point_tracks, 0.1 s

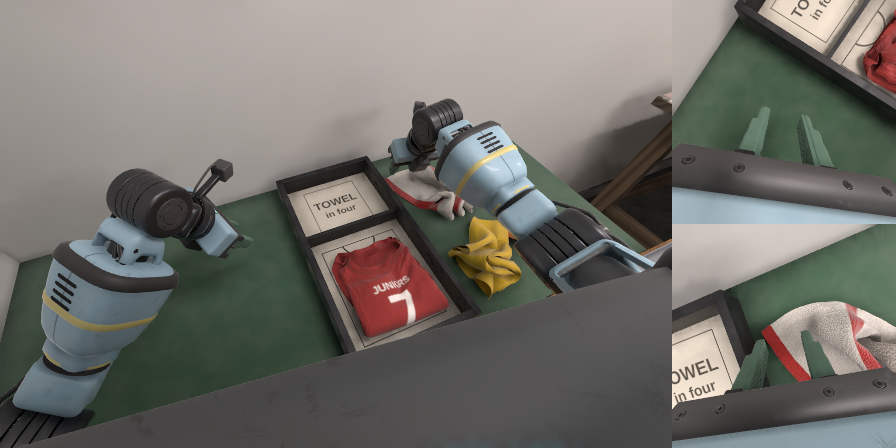R 169 -144 786, -11 24 96, 97 -19 15, 41. L -184 19 579, 21 21 95, 70 65 -30, 35. Base. Head -15 52. Camera 1398, 0 -61 -79
0: (418.8, 143.7, 0.670)
1: (390.1, 168.7, 0.781)
2: (412.6, 164.7, 0.790)
10: (196.3, 218.5, 0.465)
11: (246.0, 242.8, 0.571)
12: (228.3, 223.6, 0.587)
base: (0.000, 0.000, 0.000)
head: (-0.263, 0.909)

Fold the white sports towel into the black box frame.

0: (417.9, 144.8, 0.673)
1: (389.5, 169.5, 0.784)
2: (411.9, 165.5, 0.793)
10: (196.2, 218.7, 0.465)
11: (246.0, 243.0, 0.571)
12: (228.3, 223.8, 0.587)
